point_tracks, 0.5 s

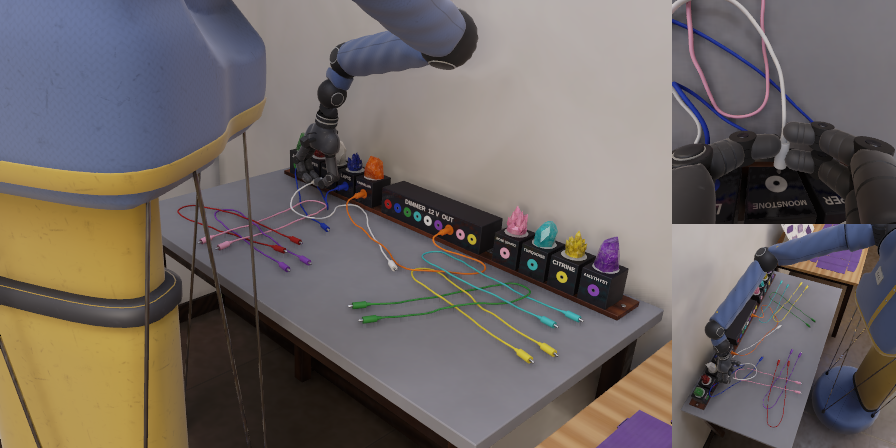R -62 -114 1920, -20 84 50, -70 -48 53, 2, tips 0 -15 158, 15 8 160, -15 12 160. Base. Camera 723, 2 -91 -41
0: (320.8, 142.8, 1.860)
1: (315.5, 183.7, 1.914)
2: (310.1, 180.1, 1.926)
3: (0.000, -0.015, 0.158)
4: (0.015, 0.008, 0.160)
5: (-0.015, 0.012, 0.160)
base: (0.000, 0.000, 0.000)

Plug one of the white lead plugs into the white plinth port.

0: (322.3, 142.9, 1.863)
1: (316.0, 183.5, 1.917)
2: (311.1, 180.3, 1.927)
3: (0.000, 0.007, 0.143)
4: (0.015, -0.009, 0.148)
5: (-0.015, -0.007, 0.149)
